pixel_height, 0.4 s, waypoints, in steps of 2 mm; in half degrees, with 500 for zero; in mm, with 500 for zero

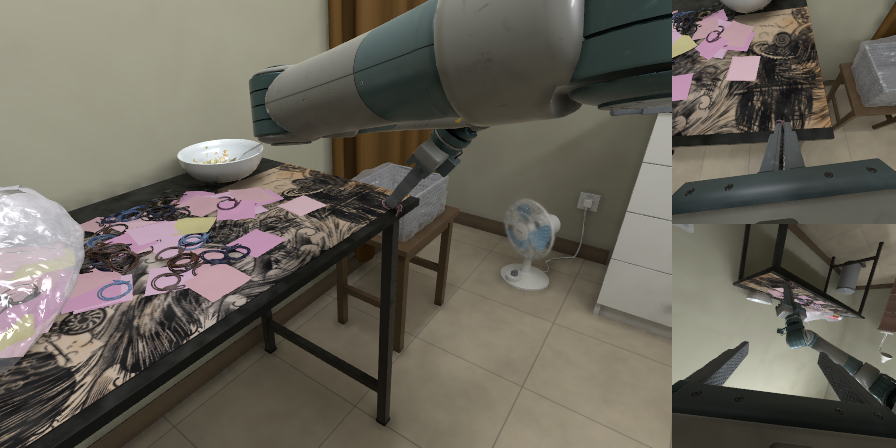R 472 152 779, -100 7 1, -1 6 -100, 128. L 115 361 809, -48 82 32, 56 1 83, 4. Camera 1136, -1 46 89, 100 2 0

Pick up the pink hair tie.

R597096492500500500500 L393201385500500500567
